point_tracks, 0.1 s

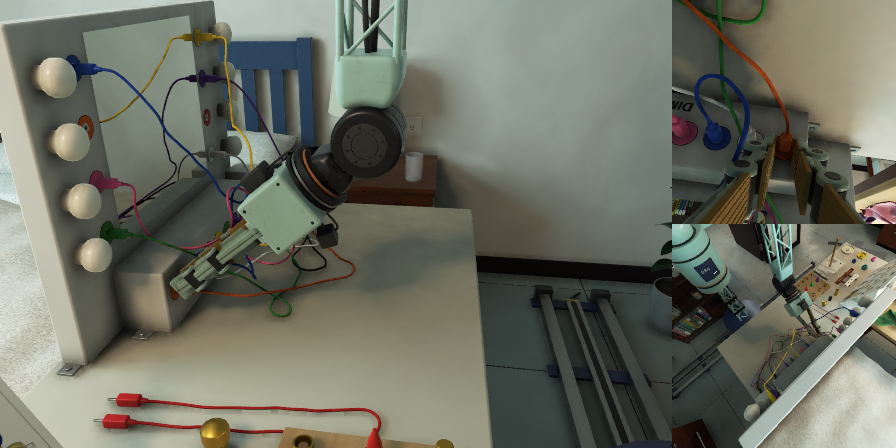R -208 76 812, -74 54 40, -19 41 -89, 21. Camera 479, -2 -91 -41
0: (247.9, 231.5, 0.764)
1: (198.0, 268.6, 0.831)
2: (186.3, 282.6, 0.794)

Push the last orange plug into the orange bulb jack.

0: (251.4, 229.3, 0.761)
1: (201.6, 265.7, 0.830)
2: (188.4, 281.6, 0.789)
